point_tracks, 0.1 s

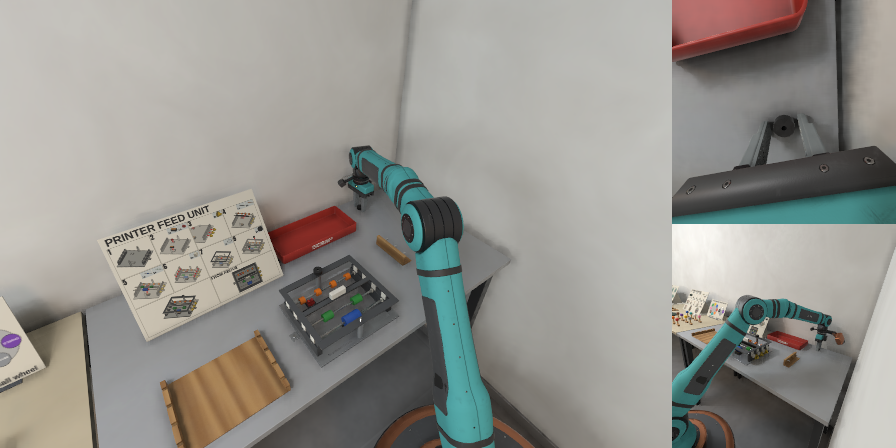R 101 -75 1366, 2 79 61, -59 -49 65, 38. Camera 793, -1 -79 -61
0: (359.9, 180.2, 1.293)
1: (363.4, 208.3, 1.347)
2: (354.7, 202.1, 1.385)

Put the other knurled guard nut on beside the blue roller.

0: (360.0, 180.2, 1.293)
1: (361.8, 207.0, 1.355)
2: (356.5, 203.2, 1.377)
